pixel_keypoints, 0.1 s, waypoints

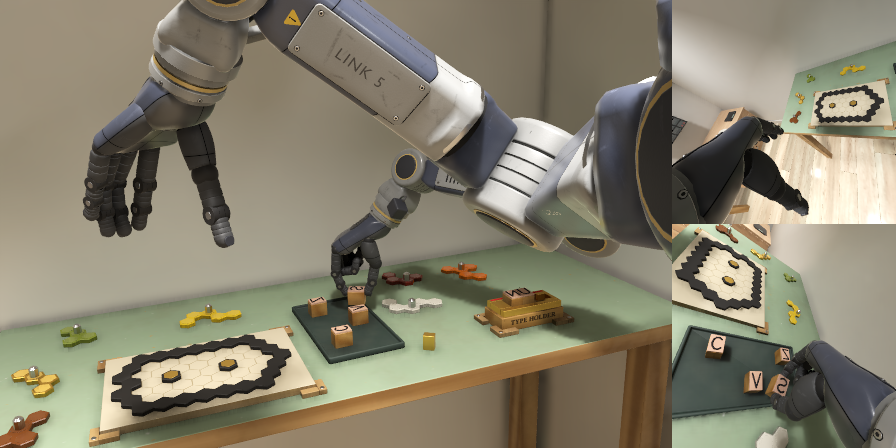R 35 115 1075, 6 96 27, -99 1 17, 14, tips 15 26 124, 15 65 125, 6 44 70, -10 41 62, -21 40 56. L -145 2 542, 6 96 27, 83 10 -55, 96, tips 15 12 123, 21 -106 124, 4 -106 125, -13 -107 122, -28 -104 102. Base. Camera 1322, -5 -96 -27

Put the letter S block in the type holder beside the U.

R540479489549577488537576489t502521494i503479493m500500497r500500497l500500499 L322299499387512499299491499 B500500500
